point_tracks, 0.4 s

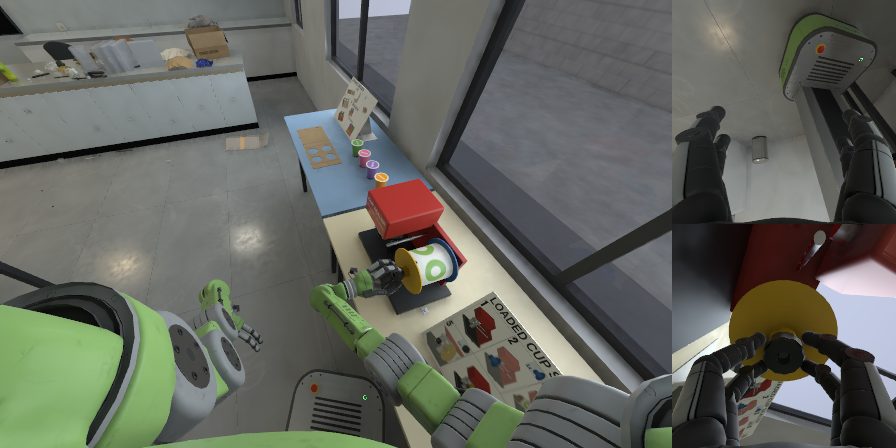R 201 170 760, 95 -25 19, -14 -88 -45, 39, tips 18 -27 146, 18 27 146, -18 27 146, -18 -26 146. L -367 474 856, 22 92 31, 98 -21 -6, 126, tips 18 74 147, 18 -74 147, -18 -74 147, -18 74 147. Base. Camera 1651, 0 -62 -78
0: (361.7, 284.0, 0.736)
1: (394.6, 279.9, 0.773)
2: (394.2, 266.4, 0.746)
3: (0.018, -0.027, 0.146)
4: (0.018, 0.027, 0.146)
5: (-0.018, 0.027, 0.146)
6: (-0.018, -0.026, 0.146)
10: (227.3, 322.3, 0.818)
11: (257.1, 343.7, 0.851)
12: (220.8, 350.3, 0.860)
13: (0.018, 0.074, 0.147)
14: (0.018, -0.074, 0.147)
15: (-0.018, -0.074, 0.147)
16: (-0.018, 0.074, 0.147)
base: (0.000, 0.000, 0.000)

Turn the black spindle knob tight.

0: (361.6, 284.0, 0.736)
1: (394.9, 279.0, 0.768)
2: (393.9, 267.4, 0.751)
3: (0.018, -0.022, 0.145)
4: (0.018, 0.020, 0.145)
5: (-0.018, 0.020, 0.145)
6: (-0.018, -0.019, 0.145)
10: (227.3, 322.4, 0.818)
11: (257.1, 343.7, 0.851)
12: (220.7, 350.3, 0.860)
